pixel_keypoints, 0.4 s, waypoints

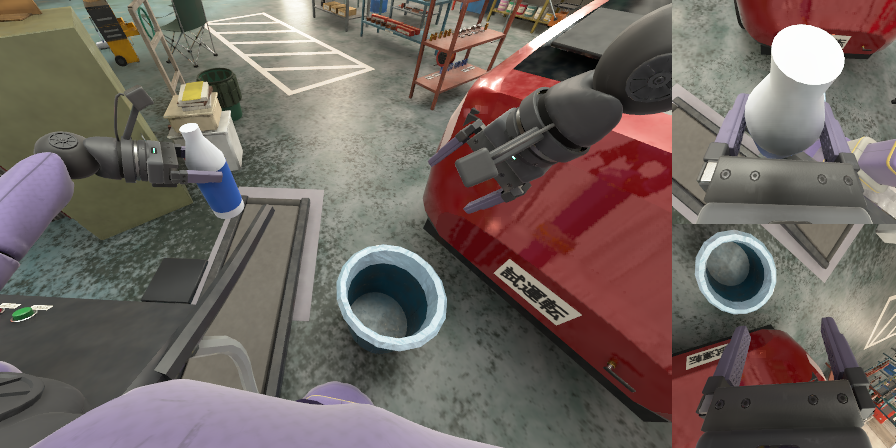R 159 -56 322, -32 29 90, -59 -81 5, 68. L -229 -107 449, 80 -7 60, 47 69 -55, 62. Head 10 52. Camera 1524, 0 -61 -79

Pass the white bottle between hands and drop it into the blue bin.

R737410652633489605623399586 L364375555440404550429373535
